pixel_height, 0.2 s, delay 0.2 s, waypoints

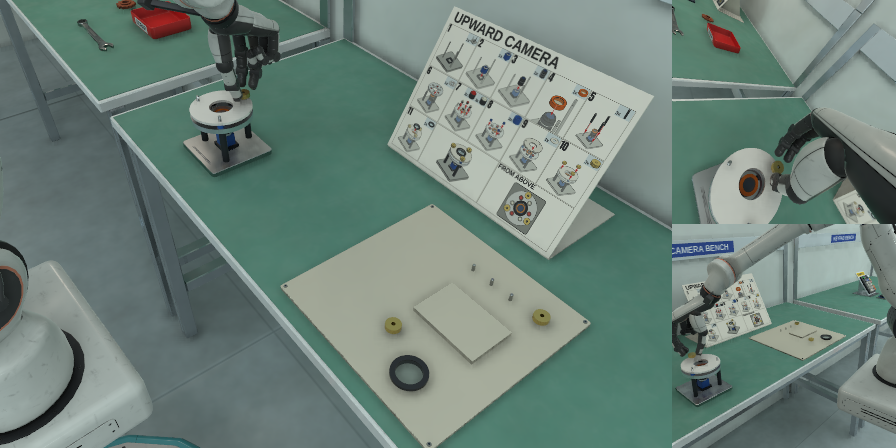R -189 590 1049, 2 100 -1, 30 0 95, 29, tips 21 41 176, 34 91 178, 9 92 178, -14 57 94, -30 55 84. Camera 720, 0 68 73, 100 0 0

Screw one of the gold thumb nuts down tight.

R242085128500450501501t500500500i500501500m500500500r500500499l500500500
